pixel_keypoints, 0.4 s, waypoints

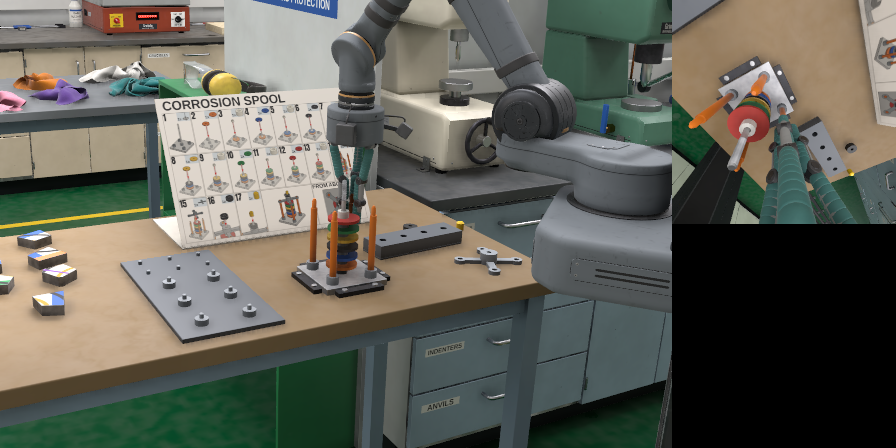R 28 -16 1591, -4 95 32, -70 -25 67, 10. Camera 1401, 3 -95 -32

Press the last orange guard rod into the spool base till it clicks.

R516384500529487490500473509
